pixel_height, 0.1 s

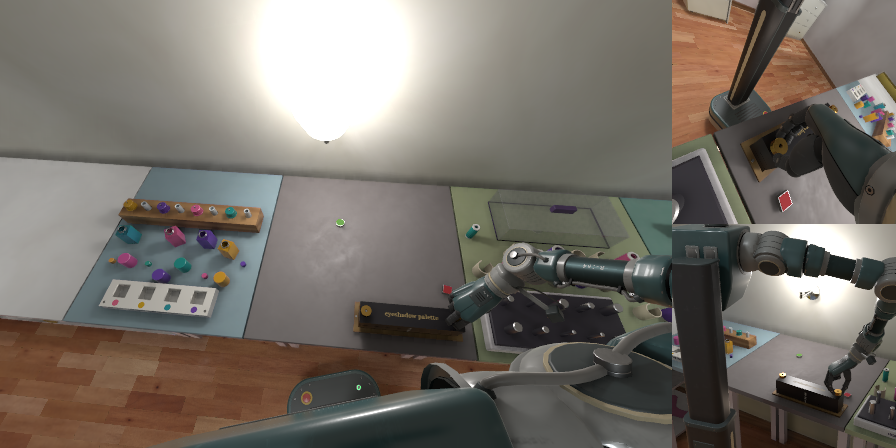R 318 733 165, 1 100 -2, -88 0 -48, 19, tips 13 29 124, 23 64 125, 6 62 124, -10 41 58, -21 40 53. Base. Camera 821, 0 85 52, 100 0 0

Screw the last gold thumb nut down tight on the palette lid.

R460318088501548500485t505514496i499494498m500496499r500500499l500501499 B500500500
